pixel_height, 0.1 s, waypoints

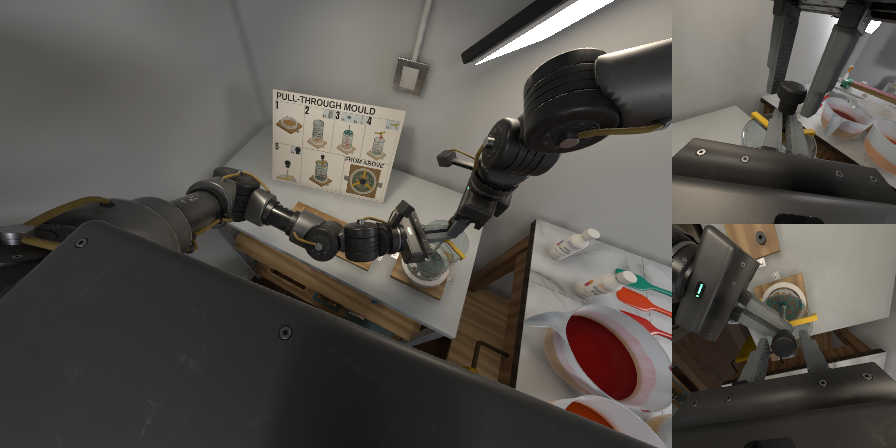R 261 449 271, 0 100 0, 50 0 87, 42. L 257 487 270, 98 12 17, 18 -1 -98, 7. Base. Head 21 59. Camera 707, 0 86 51, 100 0 0

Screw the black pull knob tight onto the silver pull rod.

R456222257500443500500 L447231220500500500493 B500500500 E500499
